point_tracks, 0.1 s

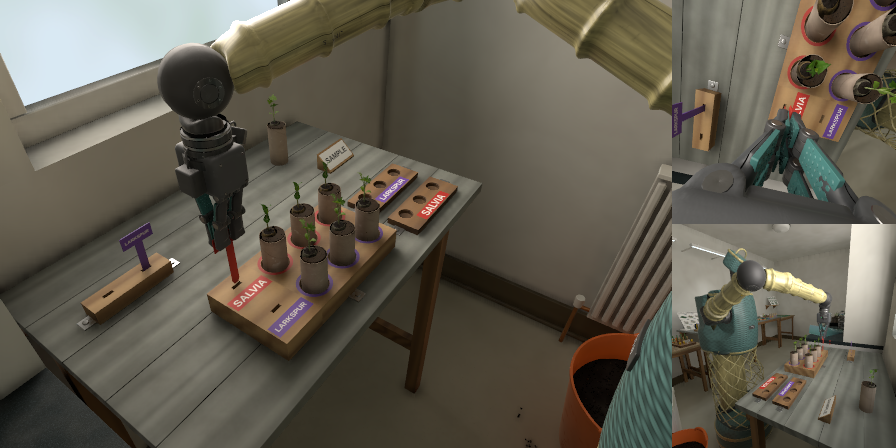R -165 11 698, 1 78 63, 81 36 -46, 1. Camera 1451, 0 -78 -62
0: (211.3, 161.5, 0.623)
1: (220.2, 228.0, 0.703)
2: (230.0, 233.2, 0.693)

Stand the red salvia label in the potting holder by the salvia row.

0: (211.4, 162.1, 0.624)
1: (220.4, 228.6, 0.703)
2: (229.9, 233.6, 0.694)
